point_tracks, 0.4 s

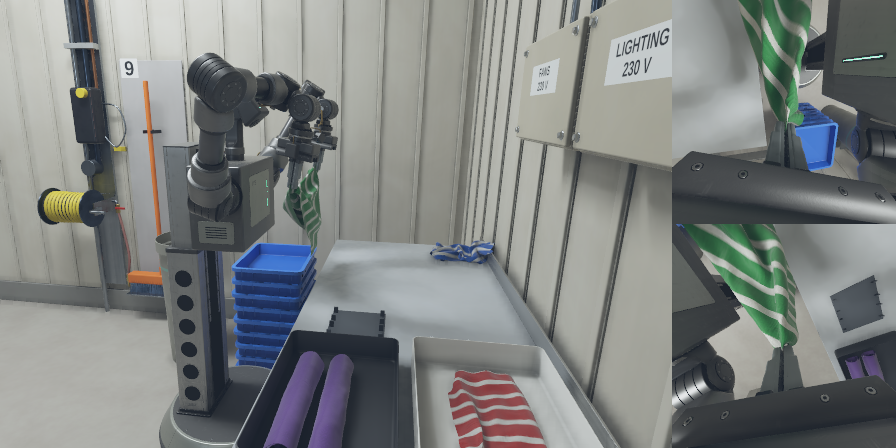R -121 -112 1198, -18 95 27, 90 27 -34, 3. L -71 -212 1587, -18 95 27, -90 -27 34, 3. Base. Camera 558, 1 -97 -25
0: (298.6, 140.1, 1.166)
1: (288.2, 182.0, 1.202)
2: (295.2, 184.0, 1.194)
10: (321.2, 133.1, 1.555)
11: (313.0, 165.0, 1.591)
12: (318.4, 166.3, 1.583)
base: (0.000, 0.000, 0.000)

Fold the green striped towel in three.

0: (300.2, 140.6, 1.166)
1: (289.3, 182.4, 1.202)
2: (296.9, 184.5, 1.194)
10: (322.5, 133.5, 1.554)
11: (314.3, 165.4, 1.591)
12: (319.1, 166.6, 1.584)
base: (-0.028, 0.000, 0.000)
